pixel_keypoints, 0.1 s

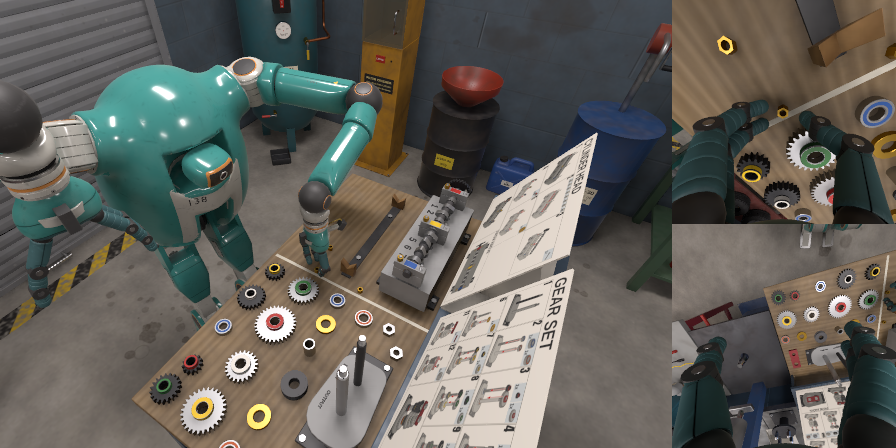R -340 61 543, 0 72 70, 69 -51 52, 126, tips 0 -75 146, 12 74 147, -12 74 147. L -50 109 1008, -1 72 70, 45 63 -64, 33, tips 0 26 146, 12 -25 147, -12 -25 147. Base. Camera 1629, 1 -72 -70

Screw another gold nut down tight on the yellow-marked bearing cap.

R220467500 L479517506484573508477555503t500500500i500500500m500500500 B500500500
